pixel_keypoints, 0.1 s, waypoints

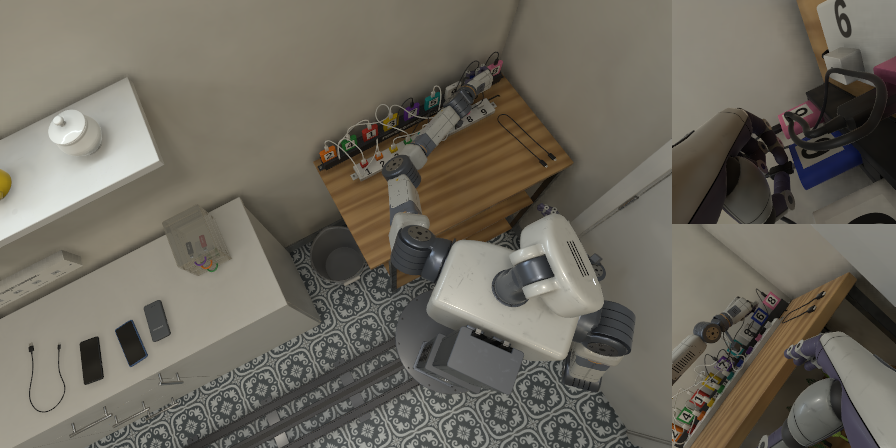R 668 -6 1412, -91 -34 22, 39 -89 23, 96, tips 15 -12 123, 21 106 124, 4 106 125, -13 107 122, -28 104 102. L 498 -547 1522, -4 -81 59, -99 11 8, 0, tips 14 -36 106, 19 -58 108, 7 -45 62, -10 -43 56, -22 -42 51. Base. Camera 2256, -13 -31 -94

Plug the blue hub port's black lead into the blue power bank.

R736514500694519501704473500r500500500 L644305509634275509637274509t507483490i502516490m500500501r501501501l501500501 B500500500
